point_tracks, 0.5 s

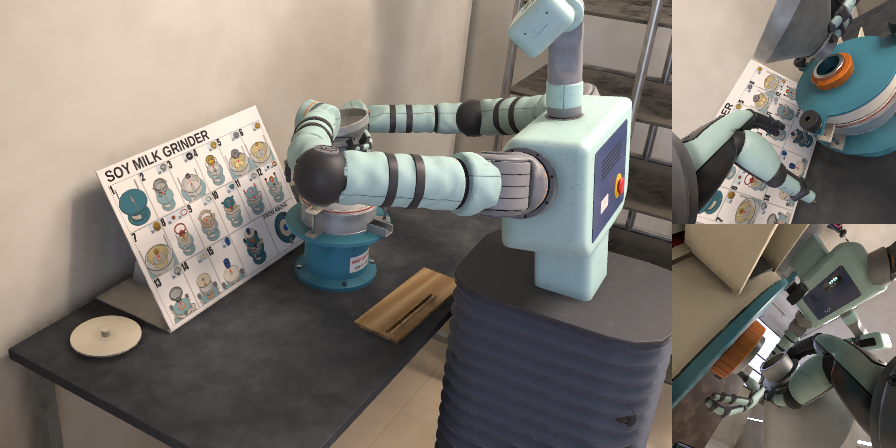R 15 -166 1768, -62 34 -71, 78 21 -59, 45, tips 12 17 104, 18 71 106, 4 77 105. L -73 -78 1654, -5 89 46, 43 43 -79, 81, tips 13 10 103, 20 -89 104, 5 -89 105. Base. Camera 978, 5 -89 -46
0: (373.5, 134.5, 1.852)
1: (330.4, 146.1, 1.787)
2: (353.2, 150.7, 1.749)
3: (0.012, 0.017, 0.104)
4: (0.018, 0.071, 0.106)
5: (0.004, 0.077, 0.105)
10: (301.7, 131.2, 1.599)
11: (309.7, 195.2, 1.614)
12: (290.7, 176.1, 1.694)
13: (0.013, 0.010, 0.103)
14: (0.020, -0.089, 0.104)
15: (0.005, -0.089, 0.105)
base: (0.000, 0.000, 0.000)

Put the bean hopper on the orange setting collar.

0: (372.1, 137.8, 1.856)
1: (332.6, 150.3, 1.783)
2: (350.5, 154.7, 1.756)
3: (0.013, 0.044, 0.096)
4: (0.018, 0.058, 0.105)
5: (0.003, 0.063, 0.103)
10: (301.9, 131.1, 1.599)
11: (309.8, 195.1, 1.614)
12: (290.8, 176.0, 1.694)
15: (0.005, -0.090, 0.105)
